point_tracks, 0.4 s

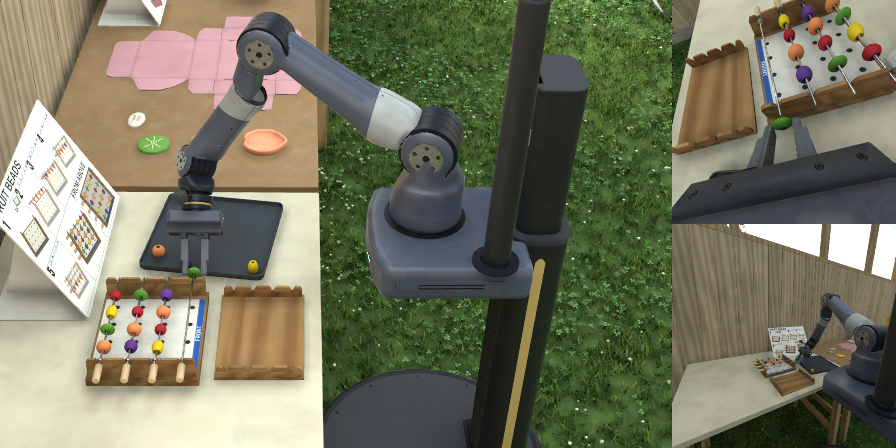R -291 93 2071, 0 99 -14, -100 0 -3, 26. Base. Camera 1376, 2 -80 -60
0: (194.6, 210.7, 2.087)
1: (204.8, 268.4, 2.071)
2: (182.3, 268.4, 2.070)
base: (0.000, 0.000, 0.000)

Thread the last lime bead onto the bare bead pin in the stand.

0: (194.2, 215.1, 2.074)
1: (198.1, 273.2, 2.058)
2: (188.3, 273.2, 2.057)
